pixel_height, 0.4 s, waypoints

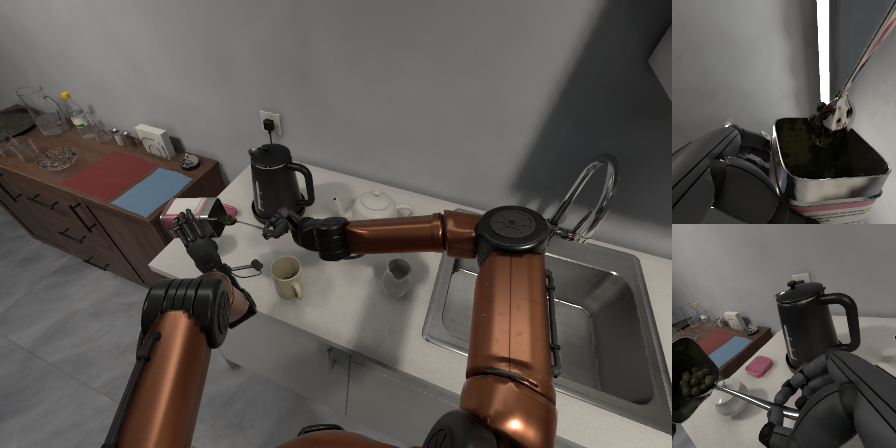R -167 568 526, -89 45 1, 10 17 98, 0, tips 15 27 90, 16 43 92, 6 37 57, -9 35 51. L -320 540 521, -50 -12 85, 13 97 22, 68, tips 14 6 104, 18 -74 106, 3 -75 106, -11 -72 102. Camera 778, 0 72 69, 100 0 0

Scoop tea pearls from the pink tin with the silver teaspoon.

R264228210500500500501t500503499i500497498m500500501r500500500 L193222238500500500485t501455499i499526496m500515498r501506500
